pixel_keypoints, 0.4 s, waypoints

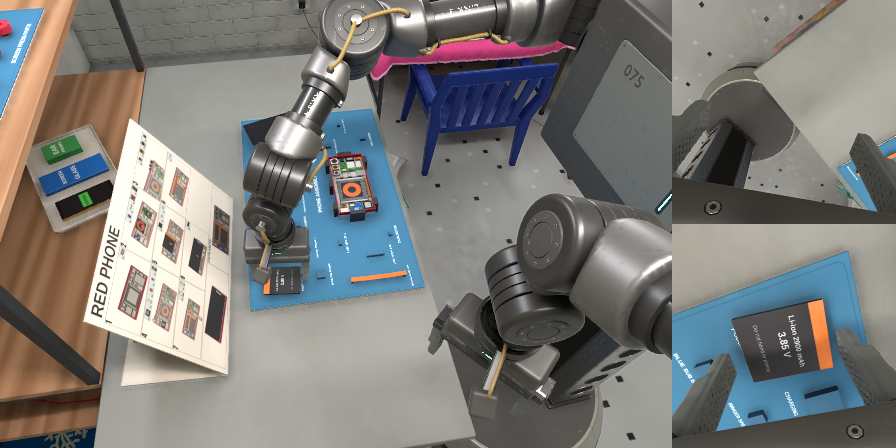R -104 95 918, -1 60 80, -100 3 -3, 80. L 176 188 598, -1 60 80, -76 -52 39, 110. Base. Camera 836, 0 -60 -80

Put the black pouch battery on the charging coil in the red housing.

R439527513470578512420580511 L665663500 B500500500
